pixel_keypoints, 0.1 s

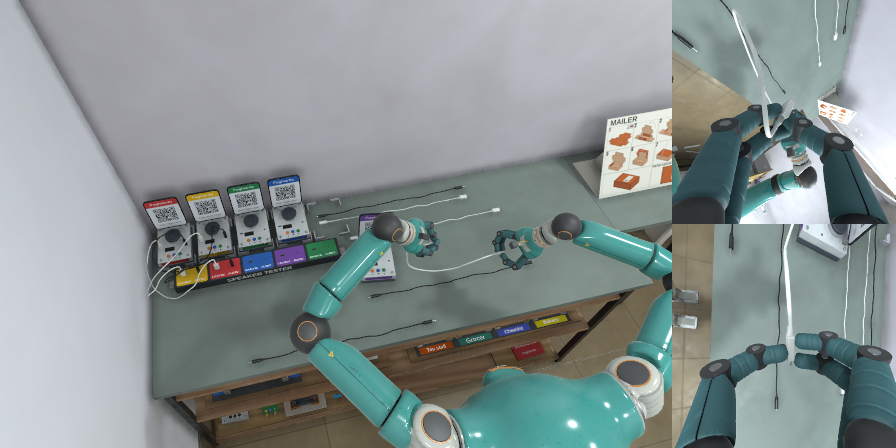R 491 95 1413, -46 38 80, -30 -92 26, 5, tips 0 -5 128, 12 18 129, -12 17 129. L 265 48 1291, 62 16 77, 17 -98 8, 0, tips 0 6 145, 12 -10 146, -12 3 142. Base. Camera 1388, -1 -59 -80

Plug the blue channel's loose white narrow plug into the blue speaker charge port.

R694526487660547486658540484t500502499i500498499m500498499 L564516493587520493585531494t500478488i500531481m500513491 B500500500
